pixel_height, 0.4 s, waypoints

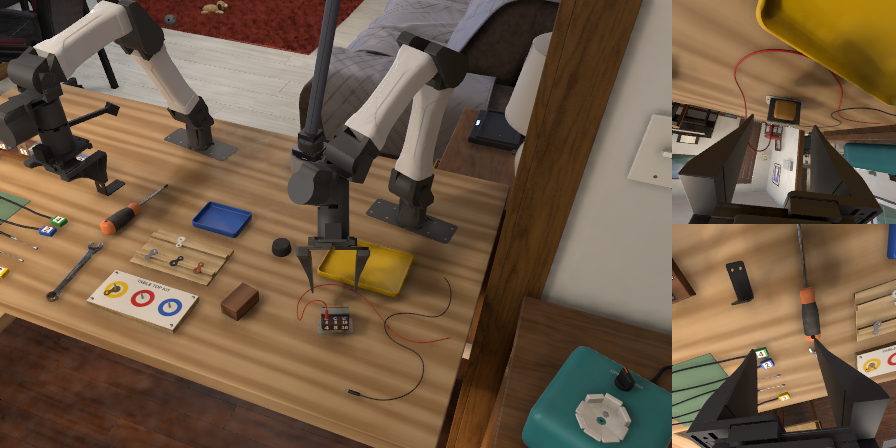R -504 744 1035, 4 100 -1, 88 -4 -47, 75. L 9 804 772, 2 73 -69, 100 -2 0, 75. Camera 859, 1 65 76, 100 -2 0

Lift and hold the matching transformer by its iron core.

L333287052497498501500
